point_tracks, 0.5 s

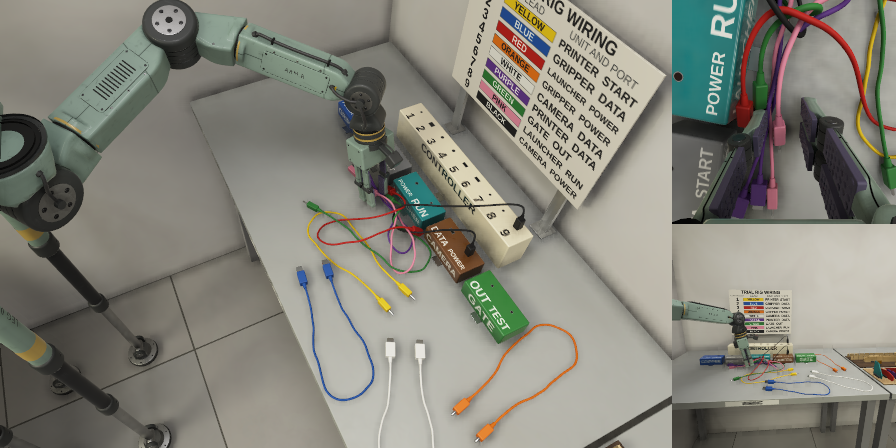R 86 -72 1103, 13 70 70, -80 49 -35, 32. Base. Camera 896, 0 -57 -82
0: (369.8, 145.8, 1.019)
1: (383.3, 184.6, 1.112)
2: (365.0, 195.9, 1.094)
base: (0.000, 0.000, 0.000)

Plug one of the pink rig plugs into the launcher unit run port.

0: (369.7, 145.8, 1.019)
1: (377.7, 188.0, 1.106)
2: (370.6, 192.4, 1.099)
